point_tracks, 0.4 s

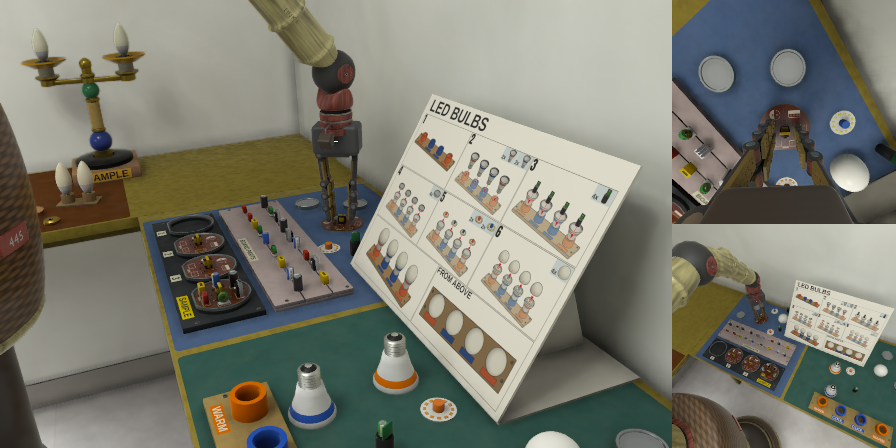R 10 -31 1294, 5 92 39, 98 3 -21, 30. Base. Camera 1286, -6 -92 -39
0: (337.0, 151.6, 1.247)
1: (328.3, 207.7, 1.299)
2: (352.0, 208.4, 1.288)
base: (0.000, 0.000, 0.000)

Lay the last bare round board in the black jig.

0: (336.5, 153.1, 1.248)
1: (335.2, 209.4, 1.297)
2: (344.8, 209.6, 1.292)
